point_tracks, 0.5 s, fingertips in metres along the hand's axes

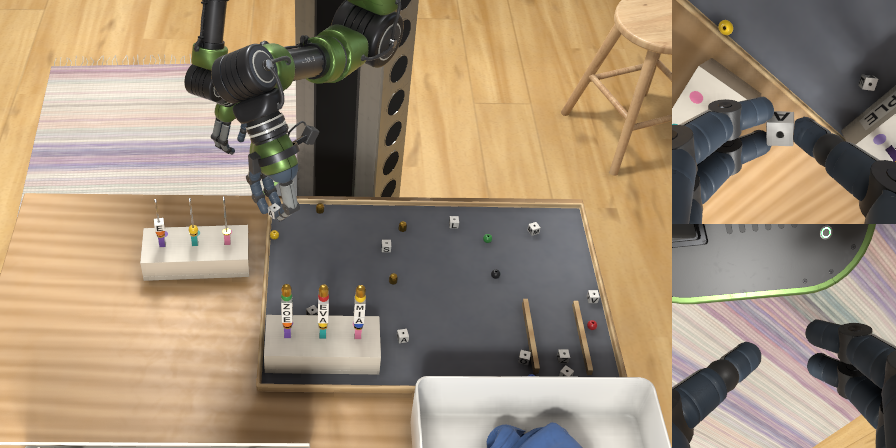R -242 -196 2307, -3 68 73, -62 56 -55, 27, tips 0 -23 145, 12 22 147, -12 22 147. L -97 -25 1547, -2 69 73, 60 59 -54, 10, tips 0 13 145, 12 -15 146, -12 -15 147. Base. Camera 2102, 2 -68 -73
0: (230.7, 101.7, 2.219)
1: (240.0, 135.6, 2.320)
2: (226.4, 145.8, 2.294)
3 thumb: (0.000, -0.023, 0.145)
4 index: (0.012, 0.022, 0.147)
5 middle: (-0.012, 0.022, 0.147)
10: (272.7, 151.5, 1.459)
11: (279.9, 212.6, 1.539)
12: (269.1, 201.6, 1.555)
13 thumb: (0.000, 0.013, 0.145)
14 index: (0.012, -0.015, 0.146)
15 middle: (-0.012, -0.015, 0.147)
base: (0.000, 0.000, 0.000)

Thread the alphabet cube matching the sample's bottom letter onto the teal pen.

0: (230.7, 101.7, 2.219)
1: (239.9, 135.6, 2.320)
2: (226.4, 145.8, 2.294)
3 thumb: (0.000, -0.023, 0.146)
4 index: (0.012, 0.021, 0.147)
5 middle: (-0.012, 0.021, 0.147)
10: (192.5, 123.7, 1.446)
11: (200.1, 185.4, 1.527)
12: (198.0, 176.8, 1.540)
13 thumb: (0.000, 0.005, 0.142)
14 index: (0.012, -0.010, 0.145)
15 middle: (-0.012, -0.007, 0.144)
